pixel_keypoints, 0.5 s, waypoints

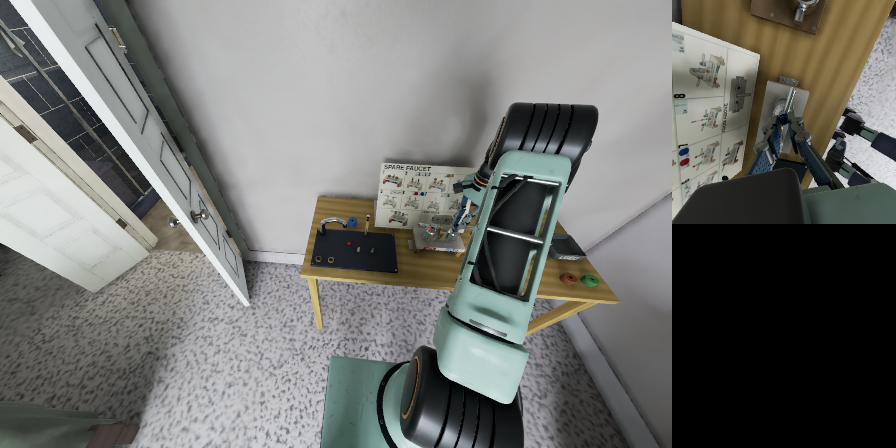R 444 -7 805, -1 67 74, 41 68 -61, 14. Base. Camera 740, 0 -67 -75

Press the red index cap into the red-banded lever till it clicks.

R637457498617488504627503492 B500500500
